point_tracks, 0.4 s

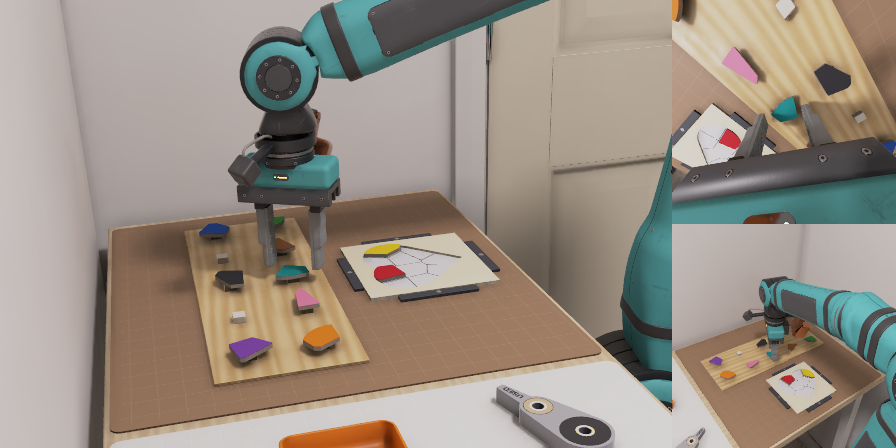R -50 38 1074, 5 93 36, -96 -6 27, 49. Camera 457, -5 -93 -36
0: (285.9, 158.5, 1.030)
1: (320.4, 257.0, 1.064)
2: (265.6, 253.2, 1.083)

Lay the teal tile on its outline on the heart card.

0: (286.4, 165.9, 1.033)
1: (314.1, 263.7, 1.070)
2: (271.4, 260.4, 1.084)
